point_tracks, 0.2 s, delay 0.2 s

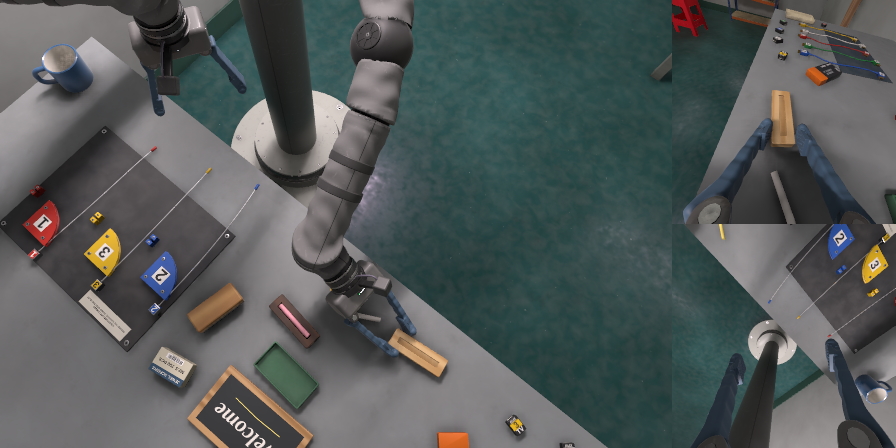R -228 -216 787, 1 31 95, -95 29 -8, 124. L 116 213 883, 60 72 36, -67 69 -27, 36. Camera 931, -1 -31 -95
0: (174.2, 45.1, 0.673)
1: (240.3, 81.6, 0.793)
2: (155.7, 104.6, 0.781)
10: (360.2, 294.8, 0.839)
11: (387.8, 348.7, 0.875)
12: (406.7, 325.8, 0.890)

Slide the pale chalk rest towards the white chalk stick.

0: (174.1, 45.0, 0.673)
1: (240.2, 81.5, 0.793)
2: (155.7, 104.6, 0.781)
10: (357.7, 293.5, 0.840)
11: (387.8, 345.7, 0.877)
12: (405.0, 322.9, 0.892)
